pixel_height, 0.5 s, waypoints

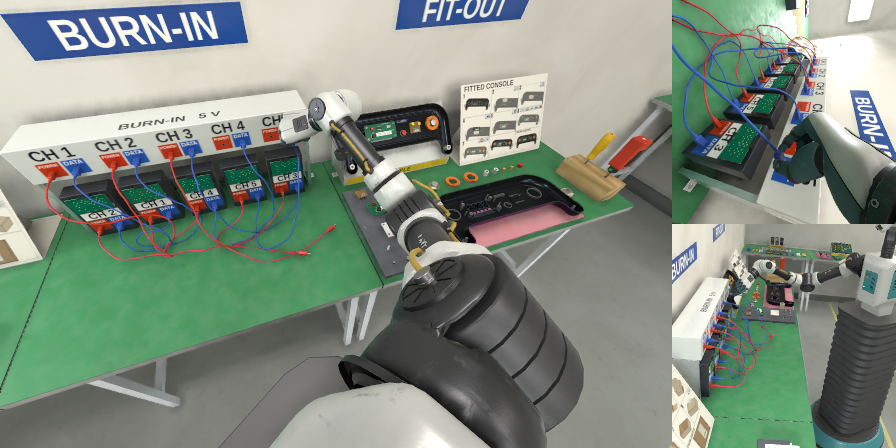R -121 445 696, -24 70 68, -95 0 -33, 3, tips 15 34 125, 16 59 125, 6 45 63, -10 43 56, -22 41 51. Base. Head -49 49. Camera 688, 1 76 65, 100 -2 0

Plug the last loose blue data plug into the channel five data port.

R291139242497504502497t501508498i501492498m500500500r500500500l501500500 B500500500
